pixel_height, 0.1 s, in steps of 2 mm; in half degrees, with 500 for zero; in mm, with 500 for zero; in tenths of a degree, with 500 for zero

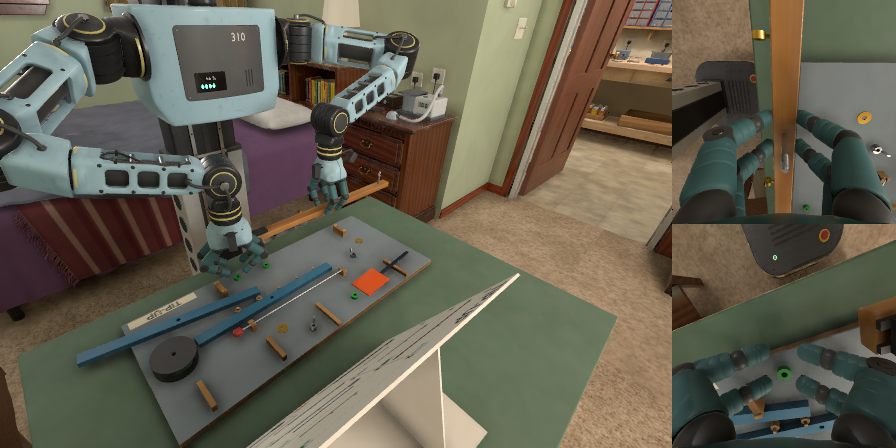R -200 478 546, 0 100 0, 92 0 39, 23, tips 19 -20 109, 19 19 109, -19 19 109, -19 -19 109. L -9 431 762, -1 100 0, 68 0 -73, 18, tips 19 18 131, 19 -17 131, -19 -17 130, -19 17 131. Base. Camera 1274, 2 54 84, 100 -3 0

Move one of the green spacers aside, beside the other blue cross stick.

R235274394500500500500t500500501i500500500m500500500r500500500 L327204421500500500485t500489496i500519492m500518492r500481493 B500500500
